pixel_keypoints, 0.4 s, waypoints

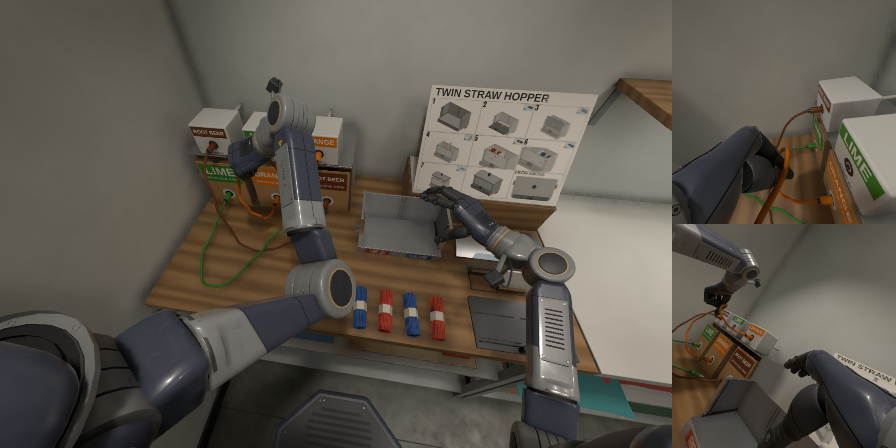R 233 -15 621, -50 0 86, -34 -92 -20, 96, tips 15 -12 123, 21 106 124, 4 106 125, -13 107 122, -28 104 102. L -207 -146 648, -6 20 98, 99 -11 9, 0, tips 7 -50 123, 18 -43 122, 6 -46 74, -10 -40 66, -21 -39 60. Base. Camera 675, 0 -63 -77

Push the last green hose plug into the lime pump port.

R643488500t500500500r500500500 L391400405416434424402436422t507523501i496476504m500502500r500500500l500500500 B500500500
